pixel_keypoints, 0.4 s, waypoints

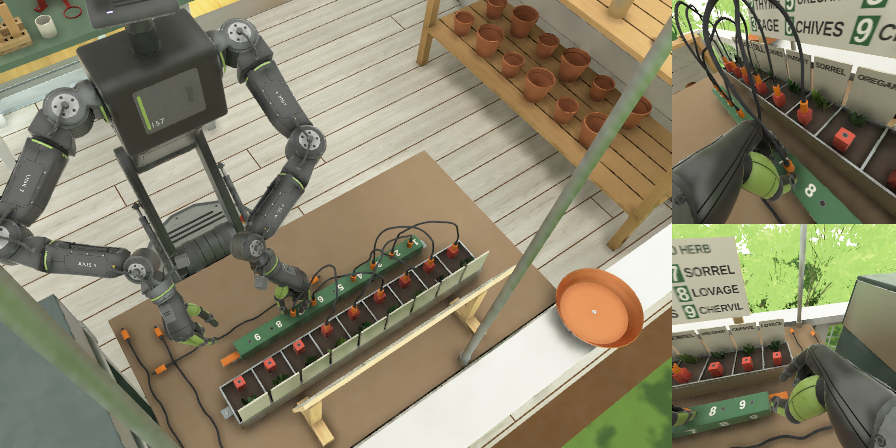R -283 246 1333, 59 38 71, 10 84 -53, 12, tips 15 28 125, 15 66 126, 6 44 74, -10 40 66, -21 39 59. L -106 213 1443, -5 82 57, -98 8 -20, 13, tips 16 -27 124, 15 -67 125, 7 -43 74, -10 -40 66, -22 -39 59. Base. Camera 2206, 3 -53 -85

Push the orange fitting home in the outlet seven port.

R336638500377650499377666501t500500500i500500500m500500500r500500500l500500500 L456571499451627500461626498t500500500i500500500m500500500r500500500l500500500 B500500500
